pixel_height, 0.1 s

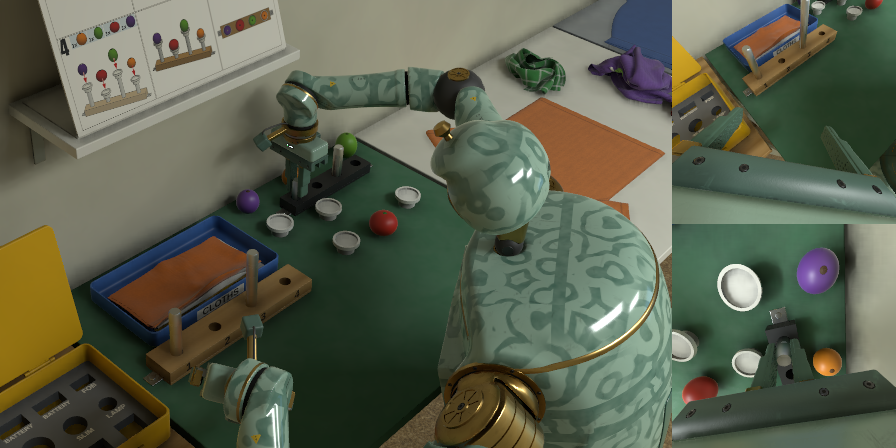R 5 1124 1592, 1 100 0, -75 1 66, 19. L -66 1039 977, -18 68 71, 97 26 -1, 110. Base. Camera 1172, 4 60 80, 100 -7 0

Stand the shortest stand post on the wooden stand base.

R297185051500500500482 L235384133500500500501 B500500500
